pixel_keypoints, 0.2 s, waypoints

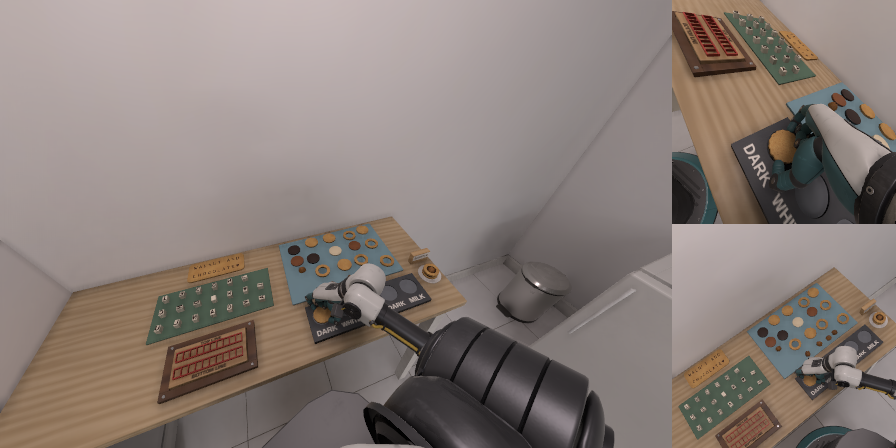R -43 276 674, -14 87 48, -82 -37 44, 32, tips 16 14 109, 16 78 108, 6 44 66, -10 42 59, -22 40 53. Base. Camera 661, 0 -76 -65

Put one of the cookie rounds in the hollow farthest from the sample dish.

R490589489491638493479627487t500499502i500501502m500500501r500500500l501500501 B500500500
